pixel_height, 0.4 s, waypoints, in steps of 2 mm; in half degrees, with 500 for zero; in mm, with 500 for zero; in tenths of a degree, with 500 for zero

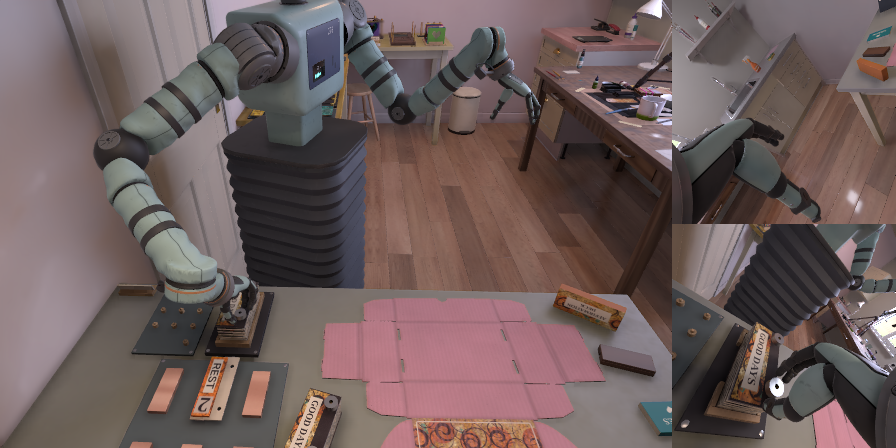R -209 614 590, 0 100 1, 46 -1 89, 31, tips 12 17 104, 20 61 105, 5 61 105. L 457 403 1065, 0 100 0, -92 0 40, 81, tips 13 10 103, 18 -89 104, 3 -90 105. Base. Camera 1519, -1 57 82, 100 3 0

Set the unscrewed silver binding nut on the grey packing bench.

R239311451499529499485t500506500i500489499m500490500 L512117558500500500500 B500500500
